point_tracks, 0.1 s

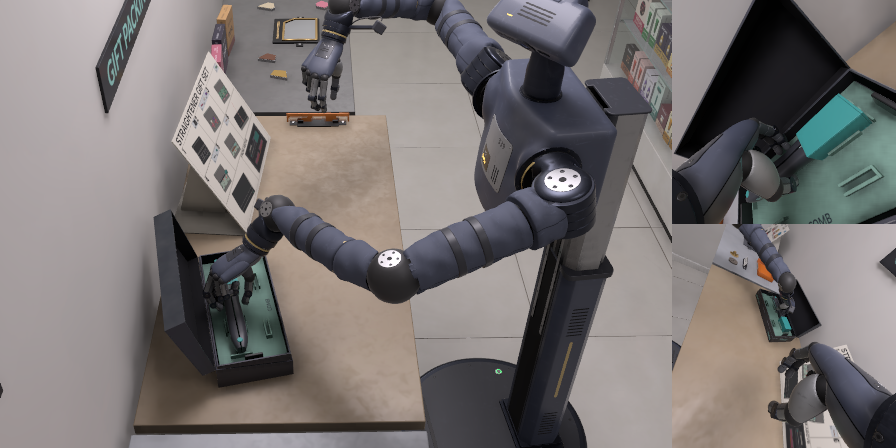R -21 -287 1823, 0 76 65, -49 56 -66, 43, tips 15 17 125, 24 75 125, 7 75 126, -10 40 66, -21 40 59. L -216 159 1627, 2 89 45, 97 -13 20, 38, tips 15 -21 124, 23 -73 126, 6 -73 126, -10 -41 66, -21 -39 58. Base. Camera 2112, 1 -77 -64
0: (325.8, 53.0, 1.745)
1: (332.7, 93.5, 1.844)
2: (319.1, 105.9, 1.802)
3: (0.015, 0.017, 0.125)
4: (0.024, 0.075, 0.125)
5: (0.007, 0.075, 0.126)
6: (-0.010, 0.040, 0.066)
7: (-0.021, 0.040, 0.059)
10: (226.3, 248.9, 1.573)
11: (244.9, 297.6, 1.633)
12: (217.2, 301.7, 1.621)
13: (0.015, -0.021, 0.124)
14: (0.023, -0.073, 0.126)
15: (0.006, -0.073, 0.126)
16: (-0.010, -0.041, 0.066)
17: (-0.021, -0.039, 0.058)
base: (0.000, 0.000, 0.000)

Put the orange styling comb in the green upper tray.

0: (325.1, 53.1, 1.758)
1: (328.7, 94.3, 1.853)
2: (322.4, 103.6, 1.823)
3: (0.015, 0.028, 0.125)
4: (0.024, 0.063, 0.125)
5: (0.007, 0.063, 0.126)
10: (231.7, 242.6, 1.548)
11: (250.4, 291.8, 1.609)
12: (222.3, 295.8, 1.598)
15: (0.006, -0.074, 0.126)
16: (-0.010, -0.040, 0.066)
17: (-0.022, -0.039, 0.058)
